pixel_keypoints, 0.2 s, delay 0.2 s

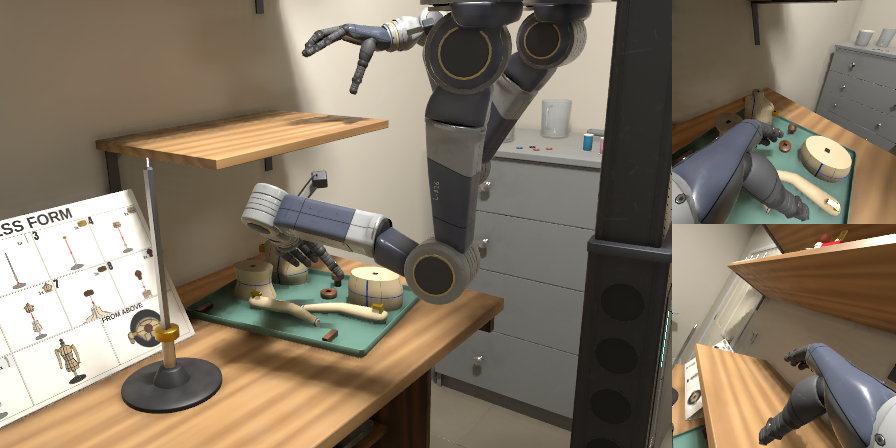R -7 -310 1311, -59 80 -3, -76 -57 -31, 96, tips 15 -12 123, 21 106 124, 4 106 125, -13 107 122, -28 104 102. L -17 74 1243, 61 66 44, 36 26 -90, 96, tips 15 12 123, 21 -105 124, 4 -106 125, -12 -107 122, -28 -104 102. Base. Camera 560, -3 -95 -30

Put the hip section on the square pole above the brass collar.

R530199500 L472487546514569531508535532t500500501i500501500m500500500r500500500l500500500
